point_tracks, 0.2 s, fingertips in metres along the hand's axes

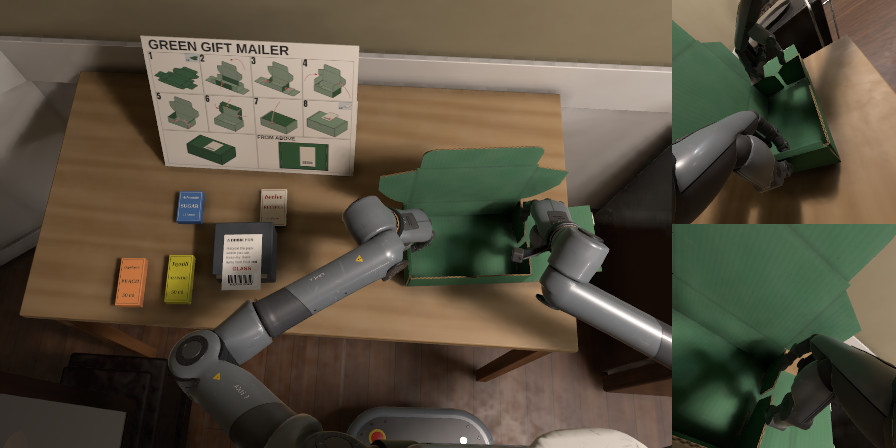R 384 17 1187, 1 35 94, 7 -93 35, 36, tips 18 10 123, 27 80 125, 6 44 75, -13 40 67. L 143 45 1210, -7 35 93, -93 32 -19, 0, tips 15 -39 121, 24 -55 122, 6 -45 63, -14 -43 56. Base. Camera 1213, -2 -35 -94
0: (549.2, 208.8, 1.074)
1: (530.1, 244.9, 1.177)
2: (528.9, 218.5, 1.196)
3 thumb: (0.018, 0.010, 0.123)
4 index: (0.027, 0.080, 0.125)
5 middle: (0.006, 0.044, 0.075)
6 ring: (-0.013, 0.040, 0.067)
10: (418.0, 224.5, 1.098)
11: (401.6, 247.2, 1.208)
12: (410.5, 243.9, 1.212)
13 thumb: (0.015, -0.039, 0.121)
14 index: (0.024, -0.055, 0.122)
15 middle: (0.006, -0.045, 0.063)
16 ring: (-0.014, -0.043, 0.056)
base: (0.000, 0.000, 0.000)

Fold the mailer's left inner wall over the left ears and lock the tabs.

0: (547.7, 211.9, 1.083)
1: (529.2, 248.8, 1.184)
2: (527.8, 220.7, 1.205)
3 thumb: (0.018, 0.005, 0.123)
4 index: (0.026, 0.079, 0.125)
10: (415.9, 224.7, 1.099)
11: (401.2, 247.3, 1.209)
12: (410.2, 244.0, 1.212)
13 thumb: (0.022, -0.071, 0.104)
14 index: (0.022, -0.029, 0.107)
15 middle: (0.006, -0.045, 0.064)
16 ring: (-0.013, -0.042, 0.057)
